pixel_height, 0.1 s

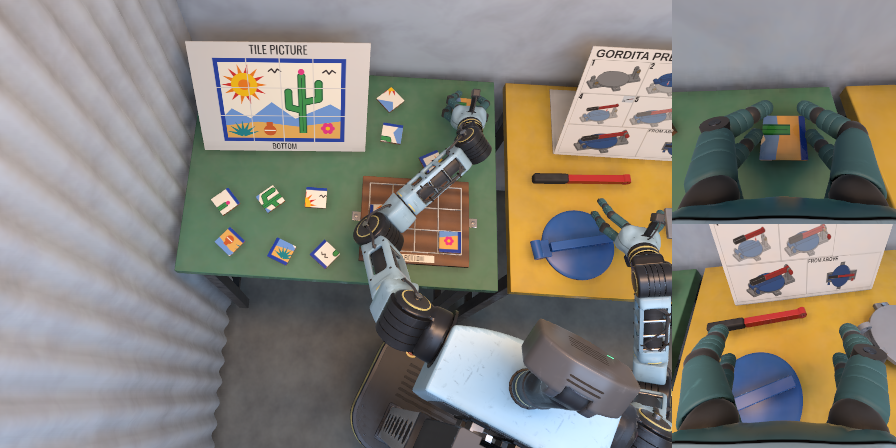R 674 1230 389, 17 57 80, 98 0 -21, 112, tips 19 -66 131, 19 66 131, -19 66 131, -19 -66 131. L 343 1319 729, 10 56 82, 99 0 -12, 24, tips 19 21 130, 19 -19 129, -19 -33 131, -19 33 131. Base. Camera 1368, 0 96 29, 100 0 0

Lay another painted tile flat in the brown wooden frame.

R626214138500500500500t500500500i500500500m500500500r500500500 L458125065500539500499t500500500i500500500m500509498r500491498 B500500500
